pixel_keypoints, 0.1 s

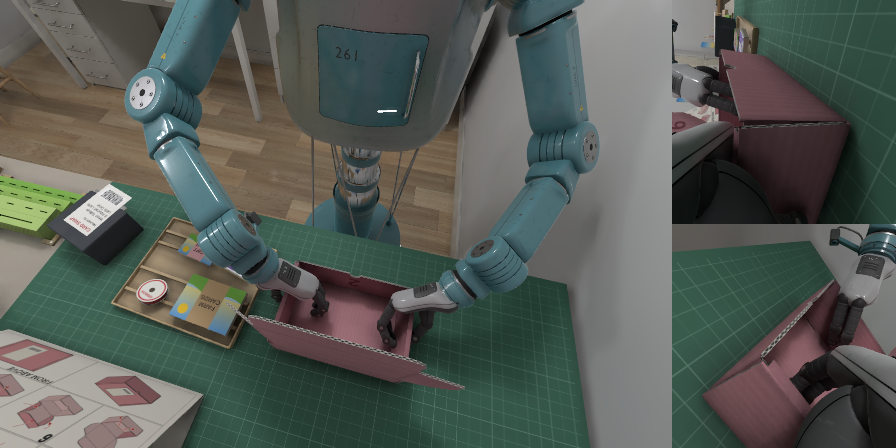R -78 158 615, -11 63 77, 97 23 -5, 59, tips 15 10 124, 21 84 125, 4 84 125. L 123 218 573, -16 93 33, 97 21 -12, 12, tips 15 -35 123, 21 -63 123, 4 -61 123. Base. Camera 630, 1 -52 -86

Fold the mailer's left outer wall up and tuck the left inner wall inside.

R462573528442609523476622528t500500500i502499501m500500500 L577588499567673501556668499t504474488i499510497m500506497 B500500500
